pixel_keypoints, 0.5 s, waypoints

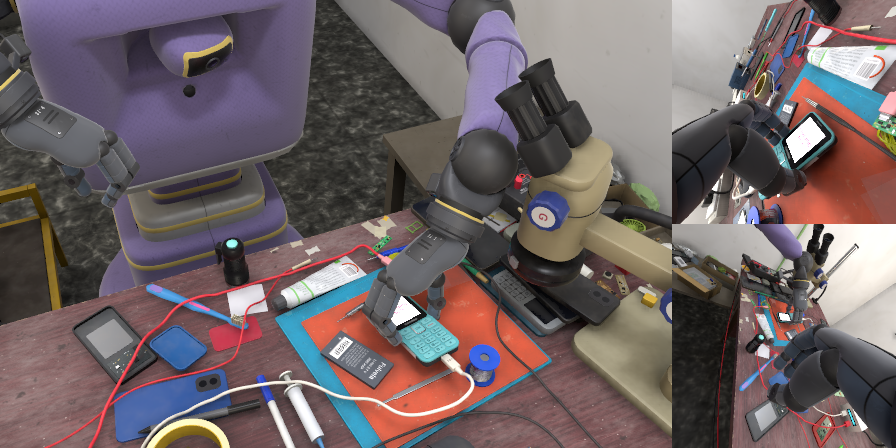R -263 -40 726, 0 71 71, 98 16 -15, 20, tips 17 23 106, 26 58 107, 7 58 107. L 90 113 772, 12 88 46, 86 -32 39, 47, tips 17 -10 105, 26 -72 106, 7 -72 106. Camera 1413, 0 -72 -70

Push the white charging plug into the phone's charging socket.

R232308500244440500281448499t500499500 L567519513590639508556662516t500481497i500513498m500507499
